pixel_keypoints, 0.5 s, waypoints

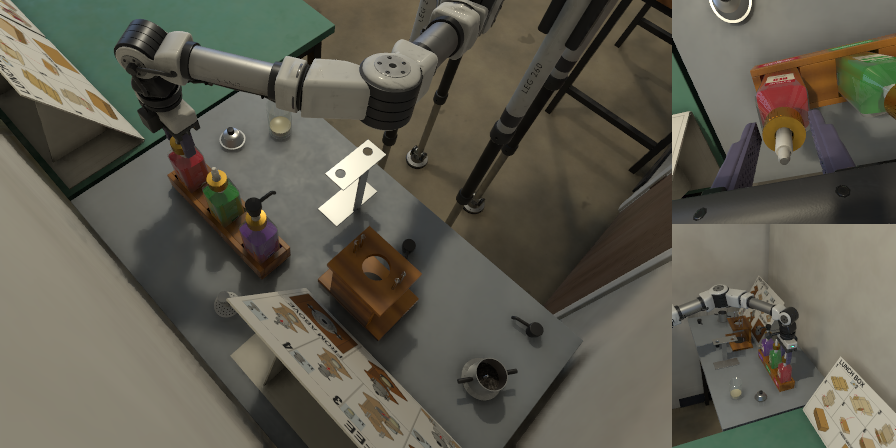R -295 -155 880, -6 45 89, 71 65 -28, 46. Base. Camera 899, 6 -45 -89

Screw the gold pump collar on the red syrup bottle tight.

R328312500340372494349383507 B500500500
